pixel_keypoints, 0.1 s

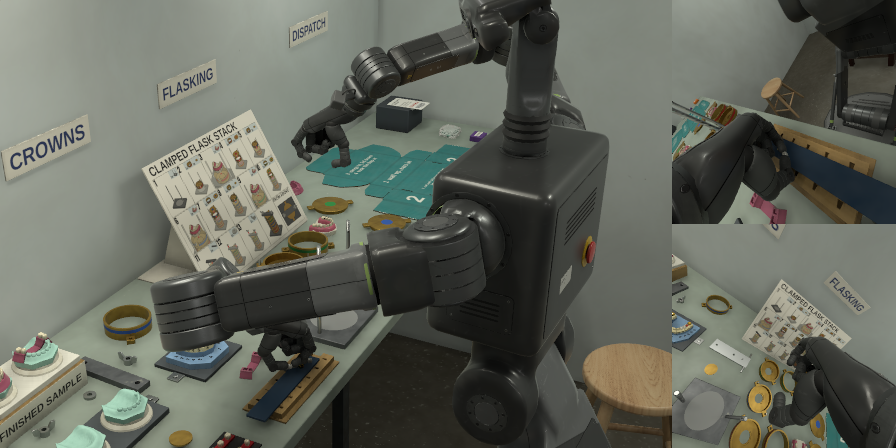R -27 -110 1724, 0 90 43, -86 -22 46, 28, tips 16 17 107, 16 77 108, 6 43 74, -10 40 66, -21 39 60. L -80 254 1585, 5 89 45, -90 24 -37, 0, tips 18 -35 106, 19 -55 108, 6 -43 70, -10 -41 63, -22 -39 57. Base. Camera 944, 0 -90 -43

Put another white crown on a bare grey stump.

R485323500t500500500i500501500m500500500r500500499l500500500 L430606500431695499440688501t500499499i500502499m500500501r500500501l500500501 B500500500
